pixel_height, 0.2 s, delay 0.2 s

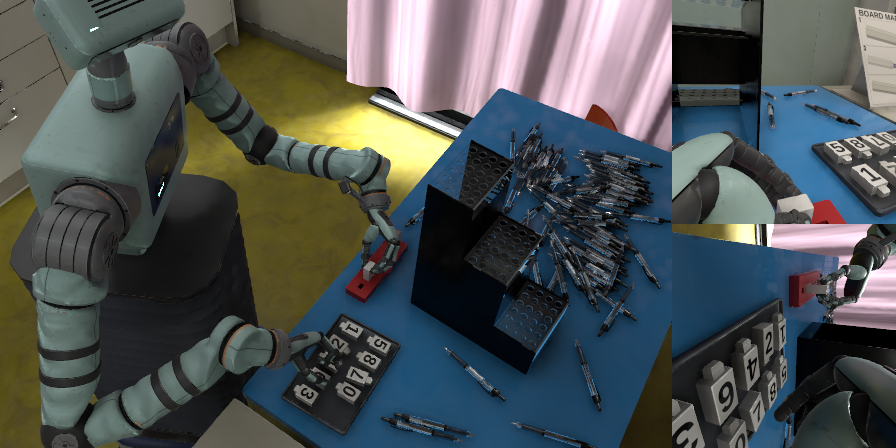R -17 1026 532, 59 72 -37, 53 0 85, 15, tips 13 20 104, 13 59 105, 5 36 62. L 61 1032 769, -43 65 -63, -82 2 57, 8, tips 13 -29 104, 17 -50 105, 4 -50 105. Base. Camera 1081, -1 76 65, 100 1 0

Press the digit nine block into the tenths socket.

R342384032500504499500t500500500i500500500m500500500 L371259065500500500505t500503500i500497500m500497500 B500500500
